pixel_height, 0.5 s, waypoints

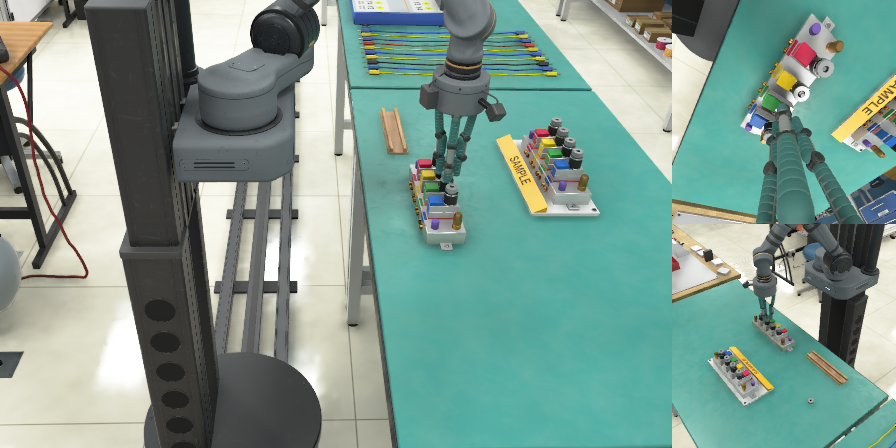R 233 658 1104, 0 100 0, 17 0 98, 21. Base. Camera 759, 2 58 81, 100 -3 0

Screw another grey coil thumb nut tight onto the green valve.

R447170101500499500515 B500500500
